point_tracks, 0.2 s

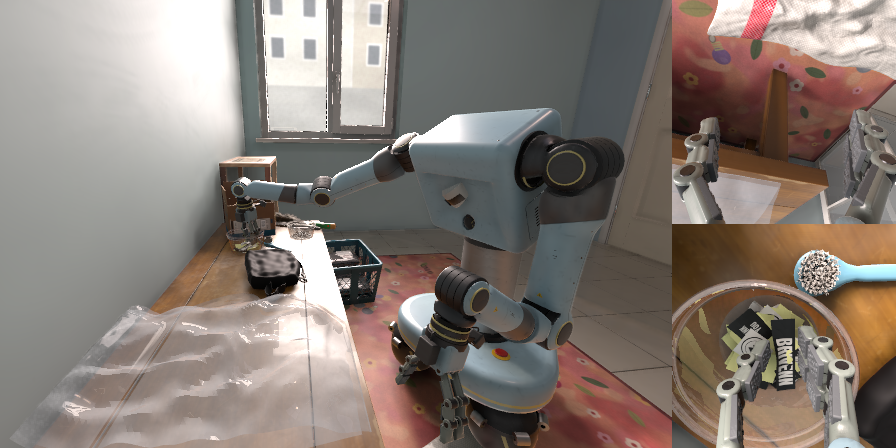R -353 68 1248, 4 91 42, 87 17 -46, 27. L 155 331 535, -24 96 16, 45 25 -86, 104. Camera 850, 1 -96 -28
0: (245.7, 212.8, 1.198)
1: (246.4, 238.1, 1.259)
2: (254.8, 240.4, 1.237)
10: (441.3, 347.6, 0.517)
11: (448.5, 437.4, 0.482)
12: (399.6, 382.9, 0.589)

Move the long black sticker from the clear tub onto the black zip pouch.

0: (245.7, 214.8, 1.199)
1: (247.0, 239.6, 1.263)
2: (255.4, 241.9, 1.241)
